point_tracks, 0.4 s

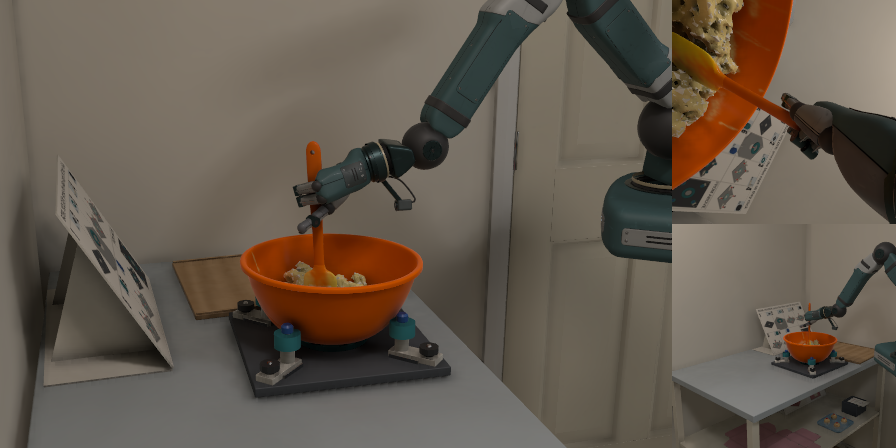R -78 -40 1423, -85 21 48, -43 24 -87, 0, tips 59 98 79, 23 46 56, 6 45 53. Base. Camera 606, 0 -96 -28
0: (351.2, 180.7, 1.366)
1: (289.7, 196.7, 1.432)
2: (283.8, 199.4, 1.414)
3: (0.059, 0.098, 0.079)
4: (0.023, 0.046, 0.056)
5: (0.006, 0.045, 0.053)
base: (0.000, 0.000, 0.000)

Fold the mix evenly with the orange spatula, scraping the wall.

0: (356.5, 168.5, 1.412)
1: (299.9, 183.2, 1.486)
2: (293.4, 185.5, 1.469)
3: (0.065, 0.095, 0.080)
4: (0.023, 0.047, 0.056)
5: (0.006, 0.046, 0.052)
